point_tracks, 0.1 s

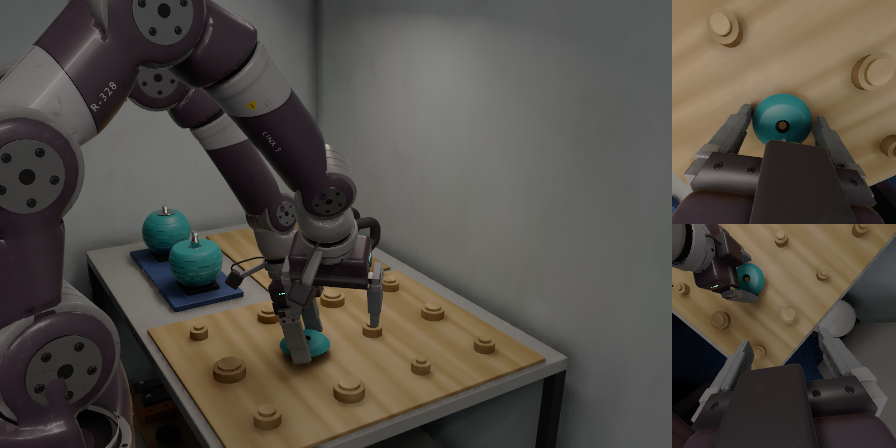R 0 114 890, 6 72 69, 99 7 -16, 94. L -47 190 1097, 23 93 29, -16 33 -93, 90. Base. Camera 579, 1 -94 -33
0: (328.7, 245.8, 0.807)
1: (293.0, 305.1, 0.899)
2: (377.4, 312.5, 0.881)
10: (288.0, 272.5, 1.063)
11: (299.3, 356.2, 1.046)
12: (312.8, 323.4, 1.148)
base: (0.000, 0.000, 0.000)

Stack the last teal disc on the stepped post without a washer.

0: (328.7, 245.8, 0.808)
1: (293.0, 305.1, 0.899)
2: (377.4, 312.5, 0.881)
10: (288.0, 272.5, 1.063)
11: (300.7, 352.9, 1.055)
12: (311.7, 326.0, 1.139)
